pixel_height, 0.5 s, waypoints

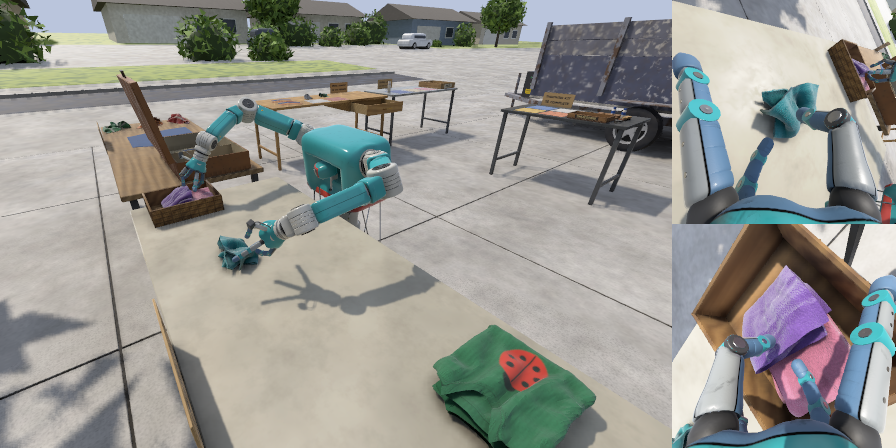R -658 536 1324, -43 85 -31, 70 53 48, 30, tips 0 -22 123, 96 0 109, 0 21 123, -92 0 112. L -252 518 812, -76 56 33, -51 -83 21, 40, tips 0 27 123, 95 0 110, 0 -27 123, -96 0 108. Base. Camera 640, 0 49 87, 100 1 0

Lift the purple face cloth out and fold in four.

R197178127507500488499t500500500i500500500m500500500r496500496 L252242122t500500500i502500498m500500500r500500500 B500500500
